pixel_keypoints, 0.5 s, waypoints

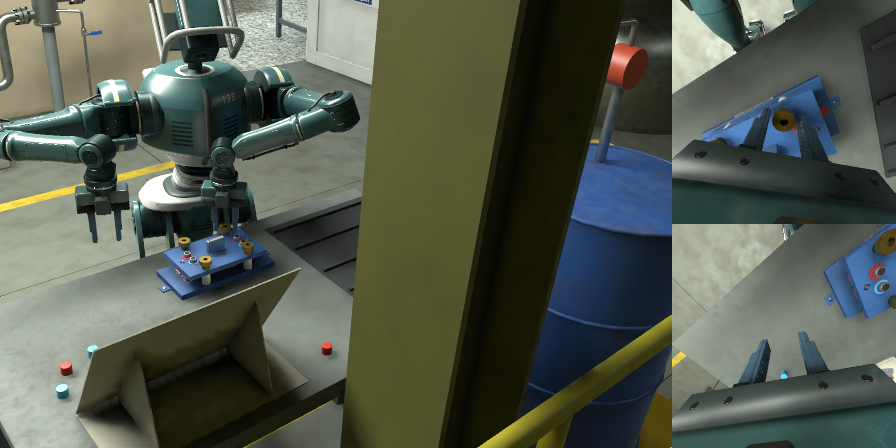R -521 26 1637, -6 87 49, 96 -9 28, 40. L -286 5 1868, -5 86 50, 100 6 1, 38. Base. Camera 1041, 6 -86 -50

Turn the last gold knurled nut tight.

R267446500256517499287514500 L388440500395494512383508488 B500500500
